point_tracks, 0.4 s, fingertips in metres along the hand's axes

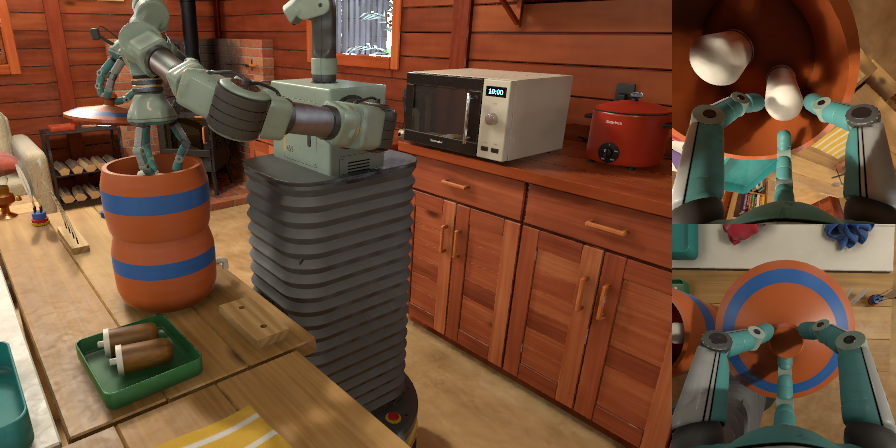R -566 -321 1287, -43 90 -2, -20 -8 98, 28, tips 0 -21 145, 21 13 146, -17 11 145. L -367 -119 1073, 4 96 29, 97 -11 20, 49, tips 0 32 147, 28 -16 146, -28 -16 147. Base. Camera 579, 0 -94 -35
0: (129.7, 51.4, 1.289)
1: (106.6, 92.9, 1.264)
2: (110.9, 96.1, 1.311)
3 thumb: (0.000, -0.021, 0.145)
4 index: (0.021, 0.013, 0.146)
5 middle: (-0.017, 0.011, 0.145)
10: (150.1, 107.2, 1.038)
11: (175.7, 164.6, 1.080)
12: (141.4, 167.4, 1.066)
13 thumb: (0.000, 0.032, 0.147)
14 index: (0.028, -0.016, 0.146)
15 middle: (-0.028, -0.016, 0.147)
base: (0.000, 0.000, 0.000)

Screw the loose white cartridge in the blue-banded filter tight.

0: (130.0, 50.8, 1.289)
1: (107.5, 92.7, 1.271)
2: (110.5, 94.9, 1.303)
3 thumb: (0.001, 0.003, 0.133)
4 index: (-0.021, -0.007, 0.113)
5 middle: (0.023, -0.008, 0.110)
10: (150.8, 111.7, 1.041)
11: (172.2, 169.1, 1.081)
12: (146.4, 171.2, 1.071)
13 thumb: (0.000, 0.022, 0.147)
14 index: (0.020, -0.012, 0.146)
15 middle: (-0.023, -0.013, 0.147)
